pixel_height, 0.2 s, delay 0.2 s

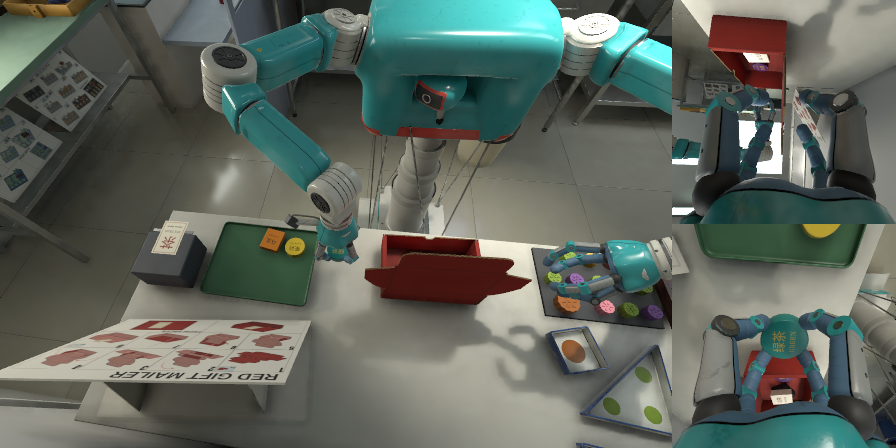R -19 629 324, -1 100 1, 76 0 65, 44, tips 0 -28 123, 29 0 123, 0 29 123, -29 0 123. L 371 545 218, -74 67 8, 44 57 -70, 46, tips 0 29 123, 29 0 123, 0 -30 123, -29 0 123. Base. Camera 732, -3 85 52, 100 4 0

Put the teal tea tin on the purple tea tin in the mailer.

R392249096500500500485t500507498i490500497m500489496r510500497 L557276187500500500499t500500500i500500500m500500500r500500500 B500500500
